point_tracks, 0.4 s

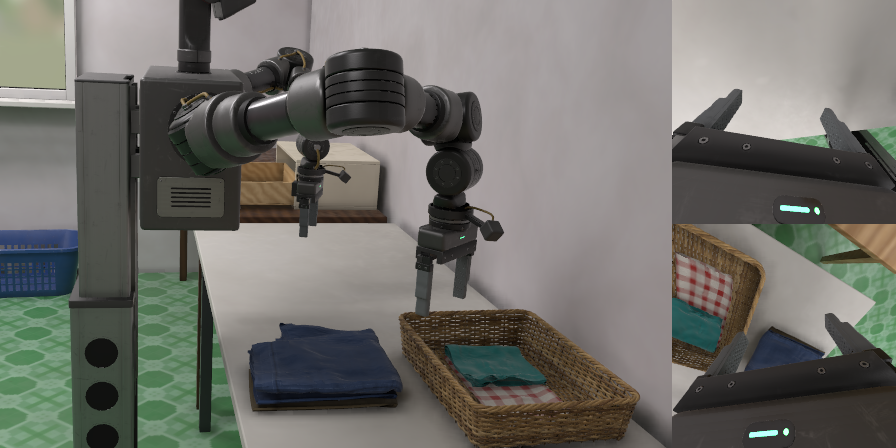R 169 119 1228, -6 97 24, -61 16 -78, 108. L -70 7 1946, -6 97 24, -16 23 -96, 110. Base. Camera 666, 6 -97 -24
0: (448.2, 224.8, 1.199)
1: (460.2, 288.8, 1.278)
2: (420.0, 307.5, 1.178)
10: (309.8, 178.9, 1.917)
11: (302.2, 231.8, 1.884)
12: (312.1, 219.9, 2.008)
base: (0.000, 0.000, 0.000)

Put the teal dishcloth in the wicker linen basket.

done
